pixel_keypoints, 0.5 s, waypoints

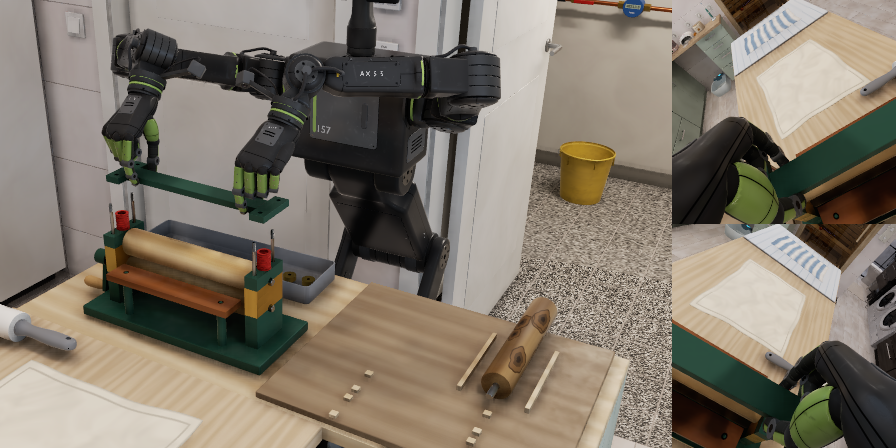R -341 -88 1420, 8 92 38, -46 37 -81, 18, tips 16 24 124, 16 69 126, 6 45 63, -10 43 56, -22 42 51. L -139 -36 1327, -13 87 47, 46 -37 81, 18, tips 17 -23 124, 16 -68 125, 6 -45 63, -10 -43 56, -22 -42 51. Base. Camera 1648, 3 -90 -42

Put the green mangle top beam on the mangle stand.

R287349488304445484295451492t506531489i504470489m500500500r500500500l500500500 L417393486415491481407498490t507469489i503527490m500501501r499500499l500500500 B500500500
